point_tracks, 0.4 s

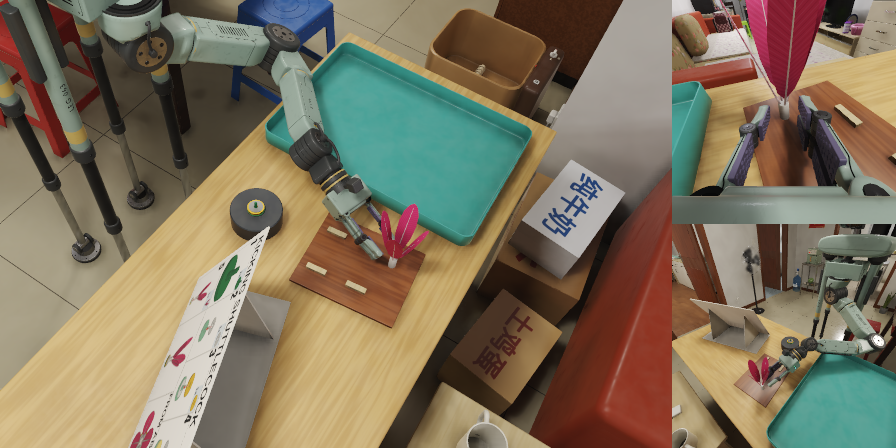R 94 41 1261, 60 80 -4, -76 55 -35, 36. Base. Camera 1115, 8 -54 -84
0: (345.8, 196.8, 1.266)
1: (390.4, 235.5, 1.270)
2: (370.7, 250.6, 1.251)
base: (0.000, 0.000, 0.000)

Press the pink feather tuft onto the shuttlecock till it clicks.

0: (356.0, 201.7, 1.270)
1: (397.3, 244.0, 1.269)
2: (376.0, 257.3, 1.252)
